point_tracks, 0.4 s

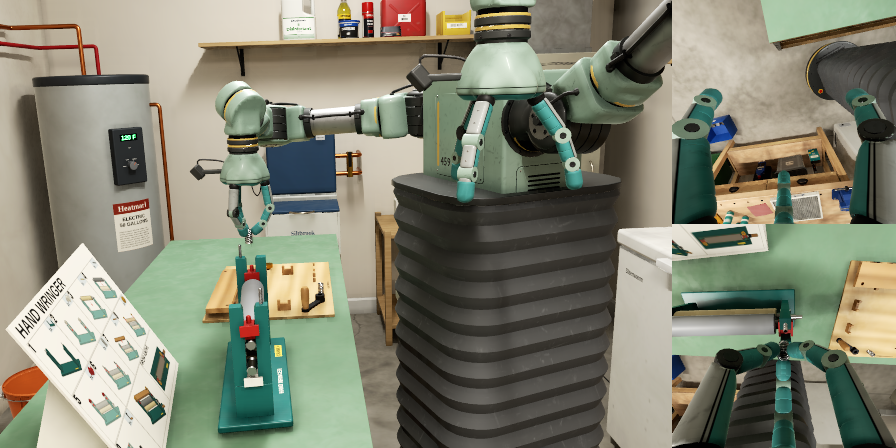R -174 8 1224, 3 98 22, 42 -21 88, 11, tips 0 -14 146, 11 6 146, -12 6 146. L 185 -52 707, 3 97 23, -37 -20 91, 142, tips 0 82 147, 71 -41 147, -71 -41 147. Base. Camera 539, -3 -97 -22
0: (243.3, 166.6, 1.198)
1: (242.5, 228.8, 1.210)
2: (251.1, 225.4, 1.238)
3: (0.000, -0.014, 0.146)
4: (0.011, 0.006, 0.146)
5: (-0.012, 0.006, 0.146)
10: (500.2, 69.4, 0.679)
11: (458.0, 169.3, 0.780)
12: (545.9, 188.1, 0.633)
13: (0.000, 0.082, 0.147)
14: (0.071, -0.041, 0.147)
15: (-0.071, -0.041, 0.147)
base: (0.000, 0.000, 0.000)

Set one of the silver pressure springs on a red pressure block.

0: (244.0, 171.7, 1.202)
1: (245.4, 232.9, 1.220)
2: (250.7, 230.5, 1.238)
3: (0.000, -0.010, 0.144)
4: (0.005, 0.003, 0.143)
5: (-0.007, 0.003, 0.143)
10: (500.3, 69.4, 0.680)
11: (458.0, 169.4, 0.780)
12: (546.0, 188.0, 0.633)
